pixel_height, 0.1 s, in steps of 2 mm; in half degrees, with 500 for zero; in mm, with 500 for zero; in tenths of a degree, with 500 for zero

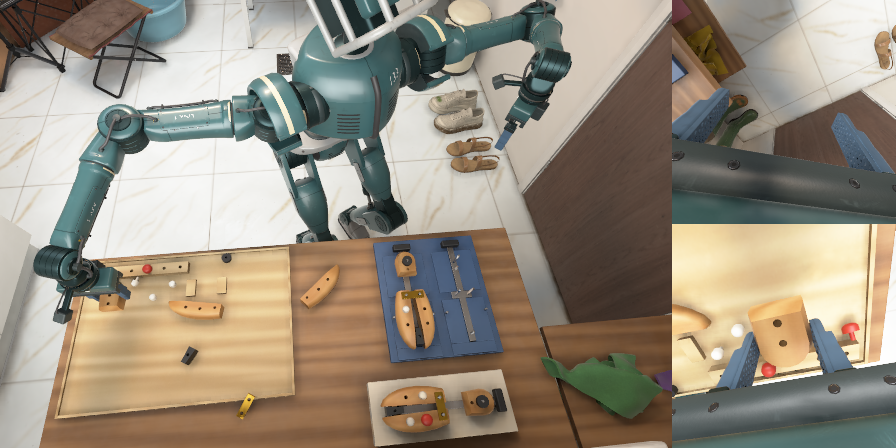R -521 907 278, 0 100 0, -100 0 -9, 53. L 469 775 687, -1 100 1, 59 0 81, 110. Base. Camera 1756, 1 89 46, 100 -2 0

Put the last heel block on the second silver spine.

R111293429500500500491 L509130490 B500500500
